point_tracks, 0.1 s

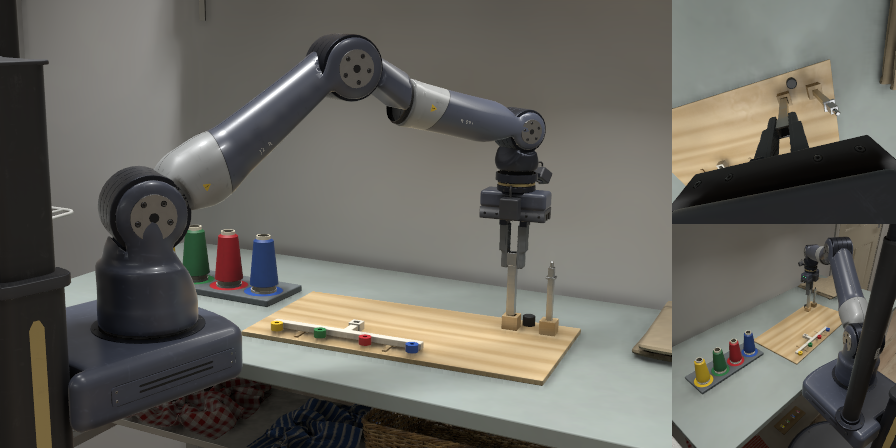R 302 62 1654, 0 98 21, 90 9 -42, 16. Camera 544, 0 -98 -21
0: (515.1, 189.8, 1.630)
1: (502.1, 258.1, 1.662)
2: (522.5, 260.3, 1.647)

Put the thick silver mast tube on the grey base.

0: (501.5, 173.1, 1.637)
1: (492.9, 241.8, 1.666)
2: (504.5, 243.0, 1.658)
